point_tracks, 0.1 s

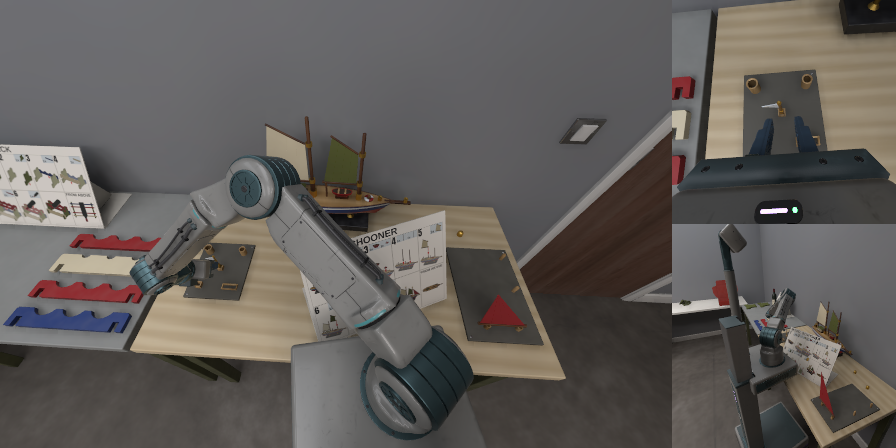R -386 124 794, 4 6 100, 100 4 -4, 30. Base. Head -7 51. Camera 801, 0 -63 -78
0: (182.8, 268.5, 0.674)
1: (199.1, 263.9, 0.795)
2: (215.3, 264.6, 0.793)
base: (0.000, 0.000, 0.000)
head: (-0.129, 0.889)

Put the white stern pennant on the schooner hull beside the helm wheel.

0: (181.8, 270.6, 0.678)
1: (198.2, 265.6, 0.799)
2: (214.3, 266.3, 0.797)
head: (-0.129, 0.887)
